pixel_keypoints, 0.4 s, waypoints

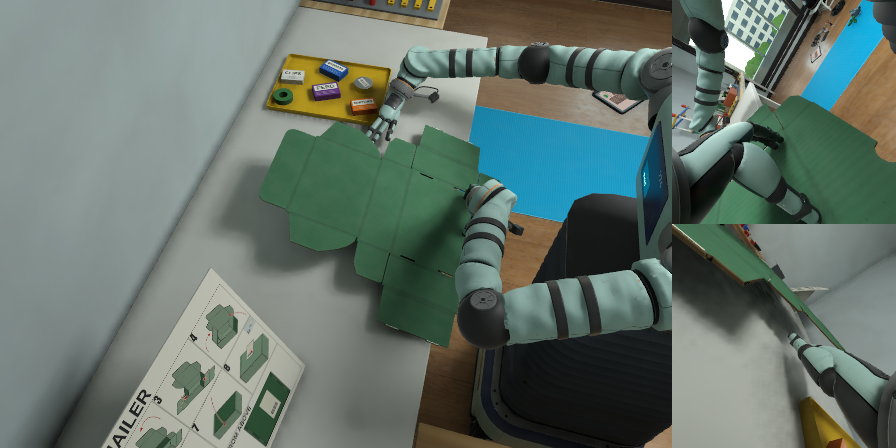R 112 -227 1455, -32 68 66, -49 48 -73, 23, tips 47 87 62, 22 118 85, 3 128 86. L 300 -21 1275, -21 52 83, -25 79 -56, 81, tips 13 11 103, 18 -89 104, 3 -90 105. Base. Camera 1812, 1 -60 -80

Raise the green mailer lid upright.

R552332481537386478530394481t500500500i500502497m500500500 L652440503626512502632462503t500500500m501501501 B500500500
